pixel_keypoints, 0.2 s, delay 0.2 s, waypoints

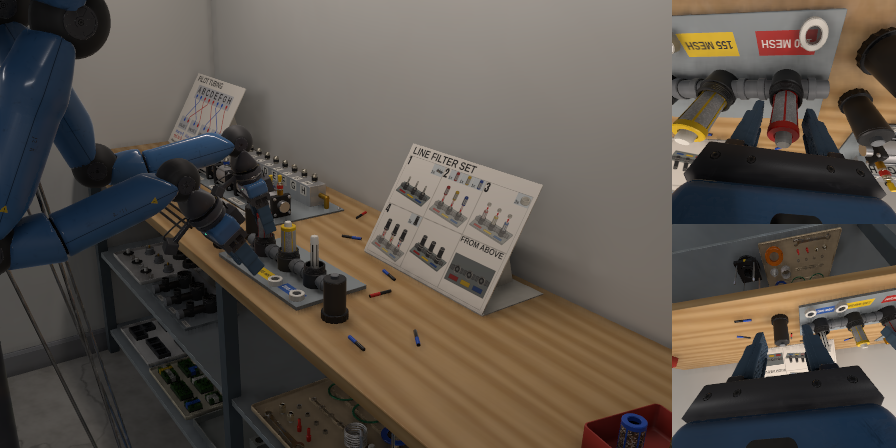R -168 70 1356, 46 65 60, -58 -29 76, 49. L -174 -1 1757, 26 86 44, -40 -32 86, 55. Base. Camera 711, 0 -94 -35

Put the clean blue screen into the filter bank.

R376491500420563500403545500 L414418495424477493433489497 B500500500
